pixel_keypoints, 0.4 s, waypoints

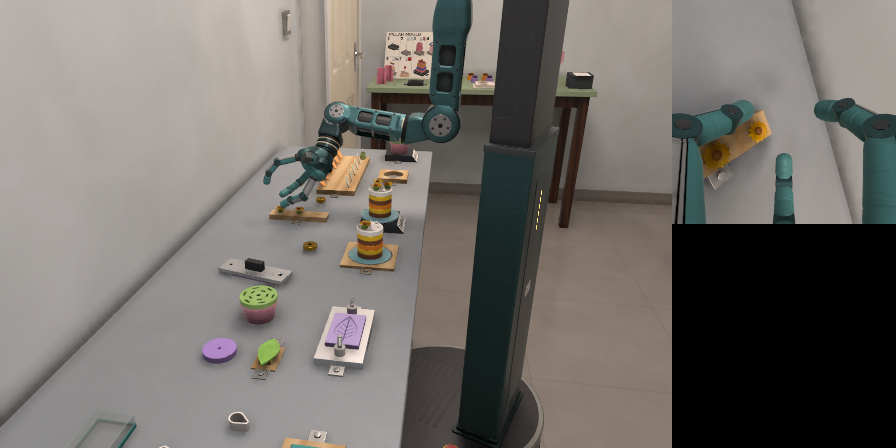R -144 -83 1413, -78 61 16, -42 -69 60, 66, tips 0 -41 153, 36 21 153, -36 21 153. Base. Camera 560, -1 -92 -40

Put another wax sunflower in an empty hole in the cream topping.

R479419505448475510439451500t500514500i490494500m512494500 B500500501
